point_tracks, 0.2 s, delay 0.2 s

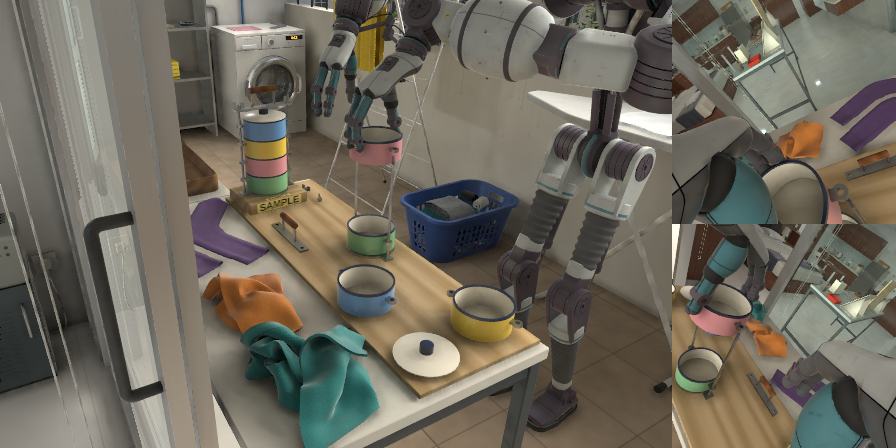R 5 -298 1340, -1 90 44, -49 38 -78, 119, tips 21 -14 152, 34 130 153, 9 130 154. L 83 -186 1135, 0 89 45, 72 -31 62, 104, tips 21 6 154, 34 -119 155, 9 -119 155. Base. Camera 621, 1 -89 -45
0: (337.5, 51.7, 1.286)
1: (350.2, 96.5, 1.394)
2: (322.5, 108.2, 1.286)
3: (0.021, -0.014, 0.152)
4: (0.034, 0.130, 0.153)
5: (0.009, 0.130, 0.154)
10: (377.1, 75.9, 1.081)
11: (394.1, 128.1, 1.174)
12: (354.3, 140.5, 1.096)
13: (0.021, 0.006, 0.154)
14: (0.034, -0.119, 0.155)
15: (0.009, -0.119, 0.155)
base: (0.000, 0.000, 0.000)

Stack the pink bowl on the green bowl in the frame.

0: (337.4, 51.9, 1.287)
1: (350.2, 96.6, 1.394)
2: (322.4, 108.3, 1.286)
4: (0.034, 0.130, 0.154)
10: (376.0, 79.9, 1.084)
11: (390.9, 132.3, 1.172)
12: (356.2, 143.6, 1.104)
13: (0.021, -0.017, 0.157)
14: (0.033, -0.104, 0.156)
15: (0.009, -0.106, 0.155)
